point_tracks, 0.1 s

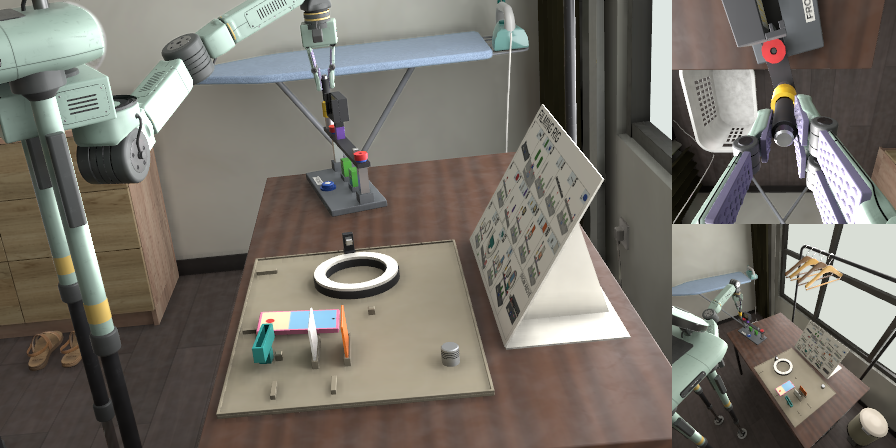R -27 -353 2172, 12 92 37, -99 10 7, 18. Base. Camera 1497, -11 -92 -38
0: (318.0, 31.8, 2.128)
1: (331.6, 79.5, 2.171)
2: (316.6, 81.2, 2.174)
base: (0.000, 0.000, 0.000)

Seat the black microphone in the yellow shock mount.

0: (318.6, 35.7, 2.131)
1: (330.7, 83.5, 2.174)
2: (318.9, 84.8, 2.176)
